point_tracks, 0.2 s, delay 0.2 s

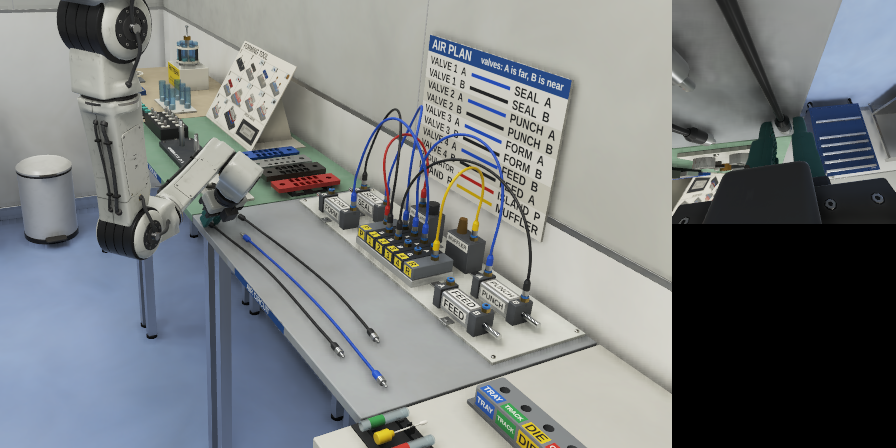R -306 -12 1758, -45 43 78, -78 23 -58, 20. Base. Camera 1615, 5 -91 -42
0: (225.6, 195.2, 1.665)
1: (216.5, 216.3, 1.770)
2: (202.1, 219.9, 1.747)
base: (0.000, 0.000, 0.000)

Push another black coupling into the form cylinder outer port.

0: (225.6, 195.5, 1.665)
1: (213.0, 217.4, 1.764)
2: (205.8, 219.2, 1.753)
